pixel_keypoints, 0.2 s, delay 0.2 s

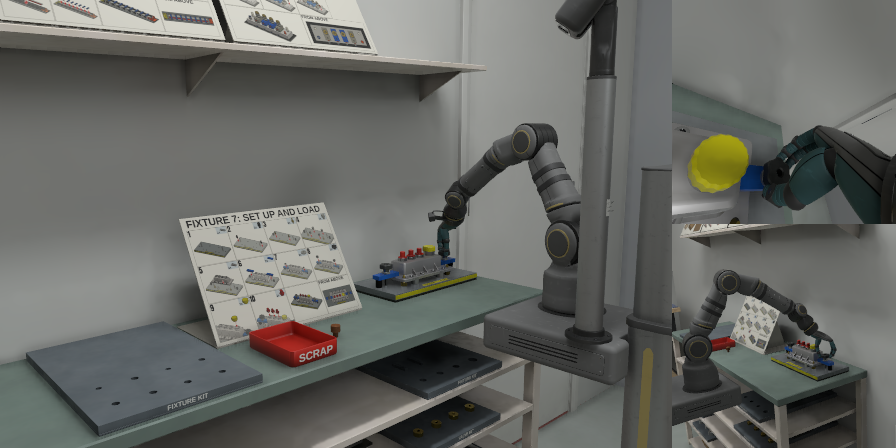R 332 86 1873, 1 99 15, -7 -15 99, 30, tips 12 18 104, 18 61 106, 3 60 105. Base. Camera 463, -1 -99 -16

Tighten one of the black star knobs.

R607483499604542505608539494t503522494i499485496m500492498 B500500500
